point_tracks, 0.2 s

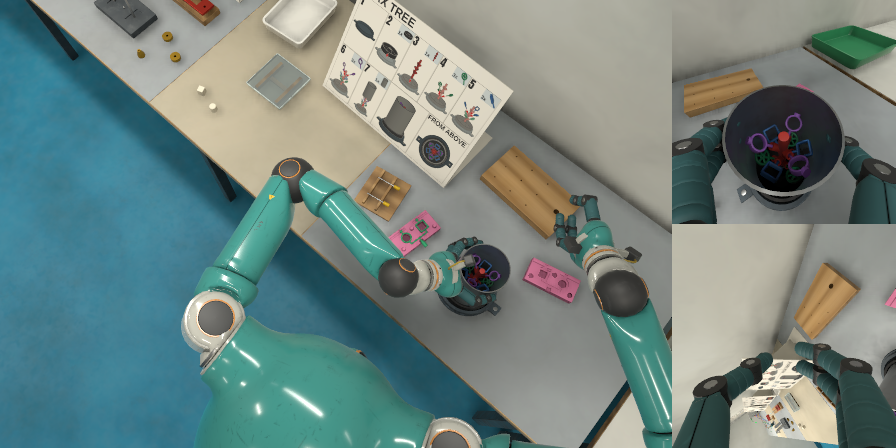R 444 -24 1020, 4 -56 83, -15 82 56, 24, tips 0 -21 145, 12 20 146, -12 21 147. L 299 98 1113, 80 1 60, 22 93 -30, 95, tips 0 56 146, 12 -56 147, -12 -56 148. Base. Camera 1236, -1 -32 -95
0: (593.0, 248.0, 0.920)
1: (574.9, 200.4, 1.007)
2: (565.8, 219.8, 1.032)
3: (0.000, -0.021, 0.145)
4: (0.012, 0.020, 0.146)
5: (-0.012, 0.021, 0.147)
10: (440.5, 273.4, 1.041)
11: (488.7, 297.4, 1.096)
12: (471.9, 244.3, 1.131)
13: (0.000, 0.056, 0.146)
14: (0.012, -0.056, 0.147)
15: (-0.012, -0.056, 0.148)
base: (0.000, 0.000, 0.000)

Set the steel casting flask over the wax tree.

0: (592.8, 248.1, 0.920)
1: (574.7, 200.4, 1.007)
2: (565.7, 219.9, 1.032)
10: (439.9, 274.4, 1.045)
11: (486.9, 294.7, 1.102)
12: (472.3, 248.6, 1.132)
13: (0.000, 0.035, 0.146)
14: (0.012, -0.039, 0.148)
15: (-0.012, -0.040, 0.148)
